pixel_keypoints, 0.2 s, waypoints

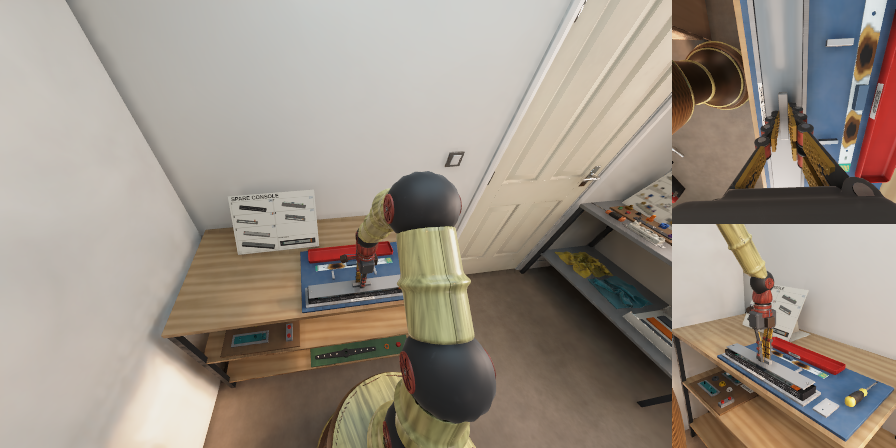R 108 246 945, 0 74 67, -14 -67 73, 13. Camera 901, 0 -74 -67

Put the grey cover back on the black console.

R527560497525588505525582495
